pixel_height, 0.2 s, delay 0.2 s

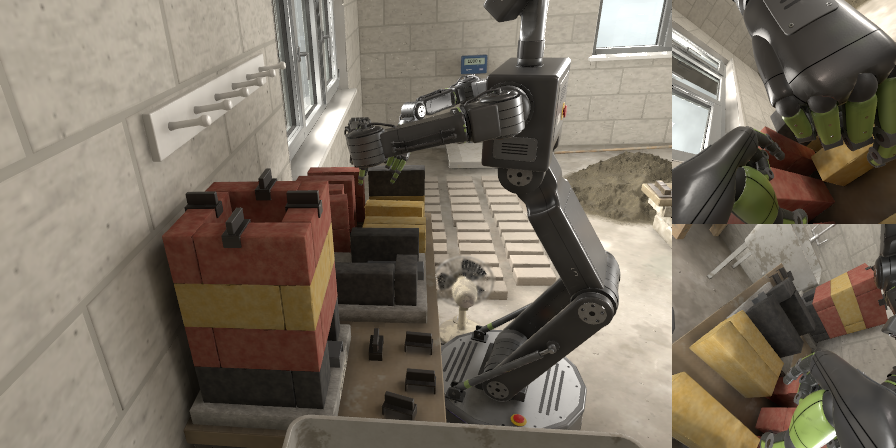R 150 599 1554, -37 93 6, -19 -1 -98, 44, tips 15 7 125, 15 87 126, 7 44 74, -10 41 66, -22 39 59. L 50 602 1571, -15 99 4, -21 0 -98, 44, tips 15 -6 124, 15 -87 125, 7 -44 74, -10 -40 66, -21 -39 60. Base. Camera 813, -3 44 90, 100 7 0

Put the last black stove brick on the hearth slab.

R392175211500500500501t500500500i499500500m500500500r500500500l500500500 L362176208500500500501t500500500i500501500m500500500r500500499l501500499 B499501500
